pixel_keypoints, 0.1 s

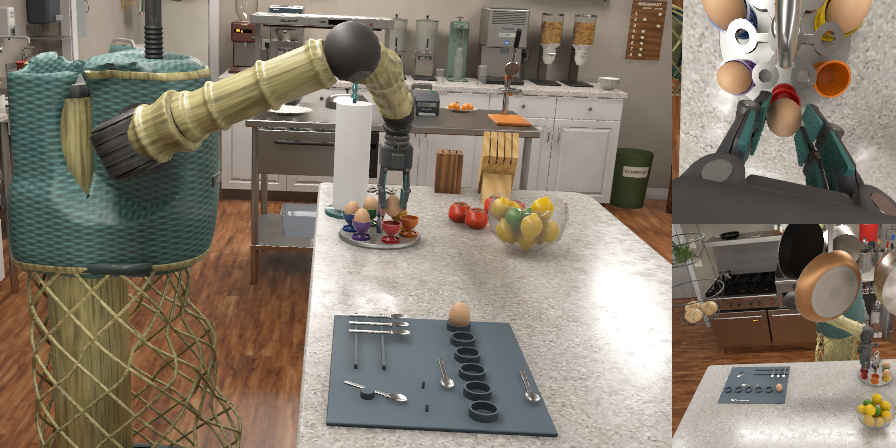R 148 -62 2170, -4 96 28, 100 3 6, 40. Base. Camera 665, 4 -96 -28

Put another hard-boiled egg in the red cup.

R559398501545465501565466501 B500500500
